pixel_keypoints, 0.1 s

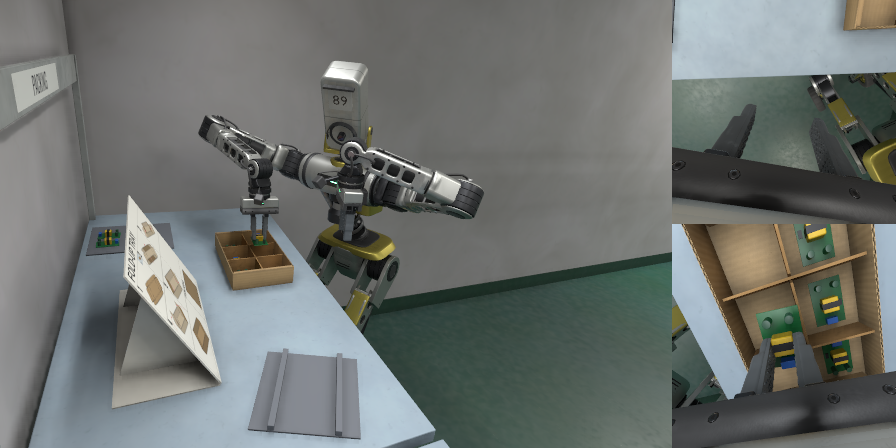R -241 35 1294, -6 96 26, -93 4 -37, 21. L 24 17 1077, -9 93 36, -15 -37 92, 60. Base. Camera 615, 9 -93 -36

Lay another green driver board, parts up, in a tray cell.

R428464501432520498425521503 L513442500506500500511517500
